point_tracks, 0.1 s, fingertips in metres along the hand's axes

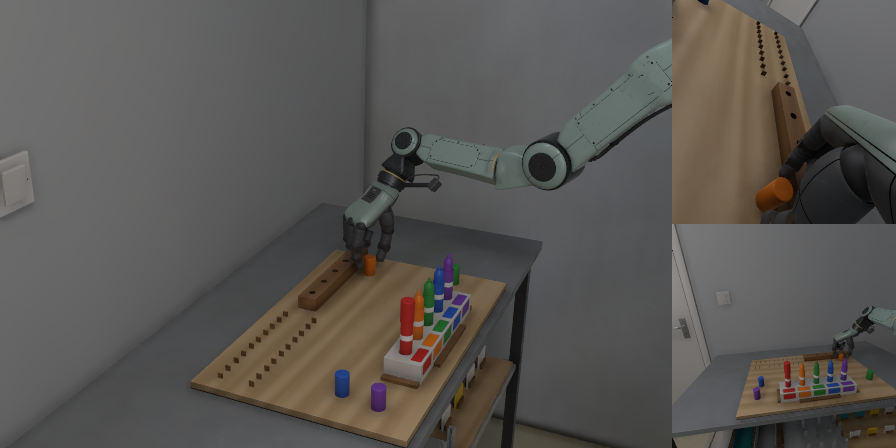R 74 75 1984, -1 92 39, -82 22 -53, 22, tips 19 27 148, 20 85 150, 8 52 89, -14 49 80. Base. Camera 899, 0 -92 -39
0: (369.9, 206.6, 1.936)
1: (376.2, 254.6, 1.995)
2: (361.1, 259.2, 1.972)
3 thumb: (0.019, 0.027, 0.148)
4 index: (0.020, 0.085, 0.150)
5 middle: (0.008, 0.052, 0.089)
6 ring: (-0.014, 0.049, 0.080)
base: (0.000, 0.000, 0.000)

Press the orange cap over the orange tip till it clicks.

0: (369.7, 206.6, 1.936)
1: (375.3, 254.7, 1.994)
2: (361.7, 258.9, 1.974)
3 thumb: (0.019, 0.031, 0.149)
4 index: (0.020, 0.080, 0.150)
5 middle: (0.008, 0.052, 0.090)
